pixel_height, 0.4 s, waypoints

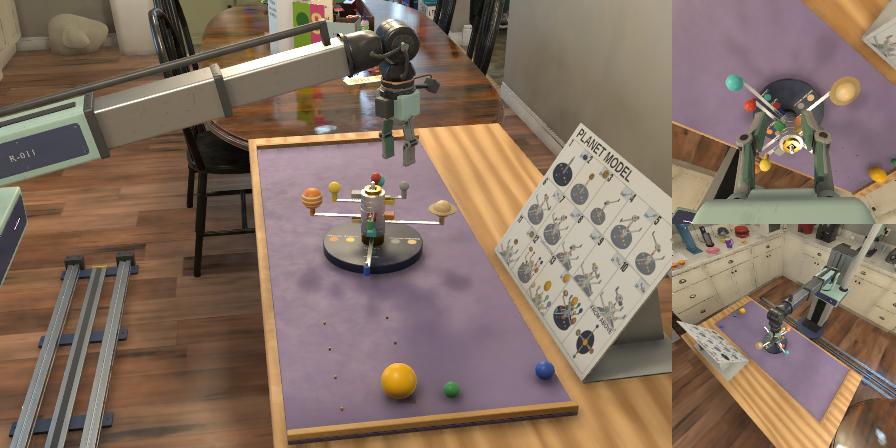R 112 632 1488, 3 100 1, 67 -1 -74, 44. Camera 819, -1 47 88, 100 2 0

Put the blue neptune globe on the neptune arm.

R438188182503521497500
